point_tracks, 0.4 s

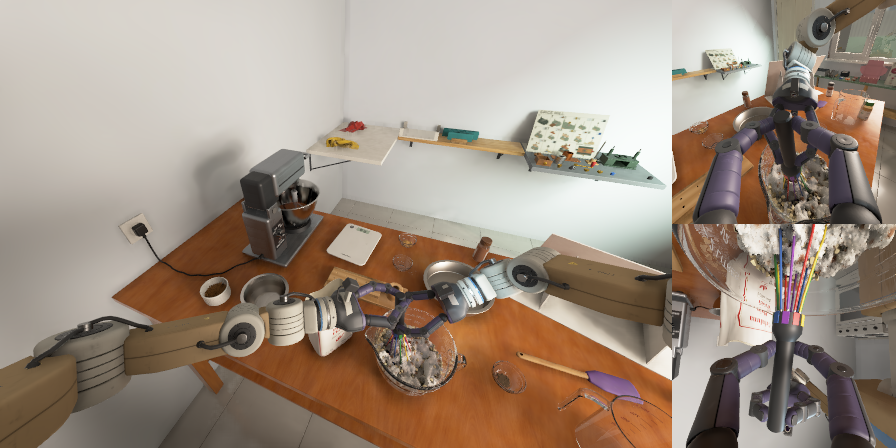R 147 221 569, -87 46 20, 14 61 -78, 14, tips 0 -15 145, 0 16 145. L 131 160 523, 94 -6 33, 30 57 -76, 14, tips 0 15 145, 0 -16 146. Base. Head 1 38. Camera 726, 0 -79 -62
0: (449.3, 298.9, 0.544)
1: (396.6, 312.8, 0.582)
2: (401.7, 326.4, 0.555)
3: (0.000, -0.015, 0.145)
4: (0.000, 0.016, 0.145)
10: (343.9, 308.4, 0.483)
11: (401.0, 305.5, 0.510)
12: (392.9, 292.3, 0.536)
13: (0.000, 0.015, 0.145)
14: (0.000, -0.016, 0.146)
base: (0.000, 0.000, 0.000)
head: (0.025, 0.661)

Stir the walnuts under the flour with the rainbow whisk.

0: (477.2, 299.6, 0.554)
1: (424.8, 315.6, 0.587)
2: (428.4, 323.5, 0.571)
3: (0.000, 0.014, 0.129)
4: (0.000, -0.026, 0.118)
10: (377.6, 311.0, 0.490)
11: (430.1, 305.3, 0.522)
12: (424.6, 297.7, 0.537)
13: (0.000, -0.014, 0.129)
14: (0.000, 0.027, 0.118)
